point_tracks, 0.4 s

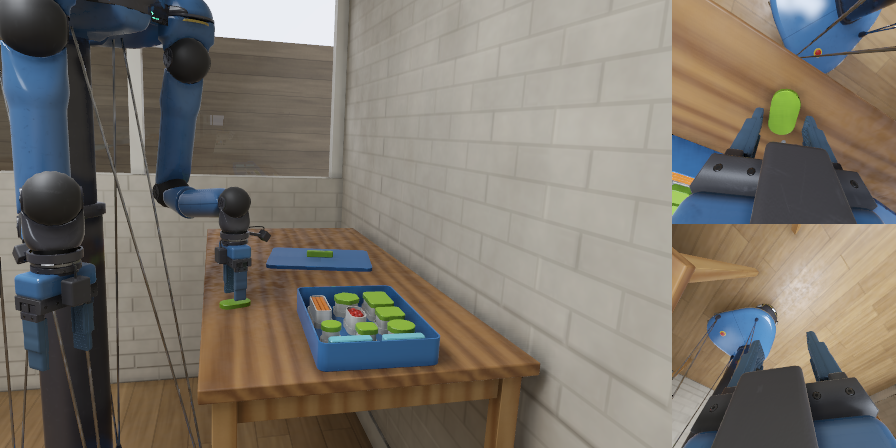R -399 184 724, -4 98 18, -36 15 -92, 62. L -251 167 1234, -3 98 18, -54 -17 83, 57. Base. Camera 434, 4 -98 -18
0: (55.8, 269.8, 0.702)
1: (84.3, 339.0, 0.762)
2: (34.8, 361.1, 0.686)
10: (233.8, 243.2, 1.212)
11: (228.4, 286.2, 1.266)
12: (239.8, 294.9, 1.202)
base: (0.000, 0.000, 0.000)

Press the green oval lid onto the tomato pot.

0: (55.8, 270.1, 0.702)
1: (84.3, 339.3, 0.762)
2: (34.8, 361.4, 0.686)
10: (234.7, 250.8, 1.216)
11: (228.9, 293.1, 1.270)
12: (240.0, 302.5, 1.206)
